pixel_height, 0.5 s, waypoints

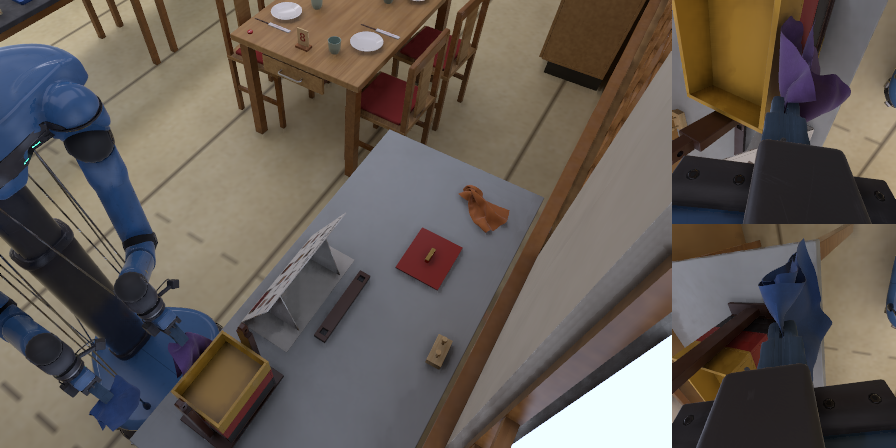R -613 1308 366, 37 90 -24, -76 45 48, 3. L -425 1259 505, 36 90 -24, -75 44 49, 2. Base. Camera 1531, 0 82 58, 100 0 0

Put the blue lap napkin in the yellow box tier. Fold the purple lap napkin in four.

R105395224500500500497 L197302247500500500502 B500500500
